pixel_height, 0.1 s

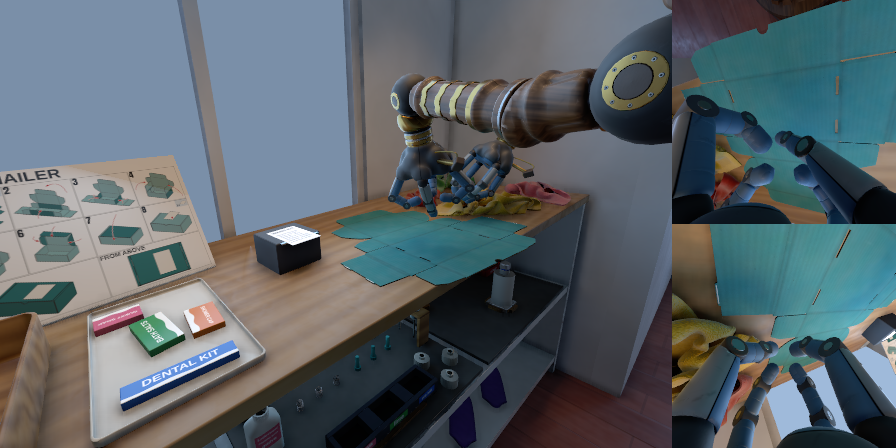R 386 221 945, -62 79 2, -79 -62 3, 30, tips 0 -25 179, 24 0 178, 0 25 179, -24 0 178. L 228 214 735, 24 96 16, -34 24 -91, 7, tips 0 -5 176, 32 0 134, 0 -31 133, -32 0 133. Base. Camera 305, -2 30 95, 100 6 0

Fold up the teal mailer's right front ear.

R462193085500500500499t500502500i500500500m500500500r500500500 L432211091500500500508t500505503i502500498m500497500r498500498 B500500500
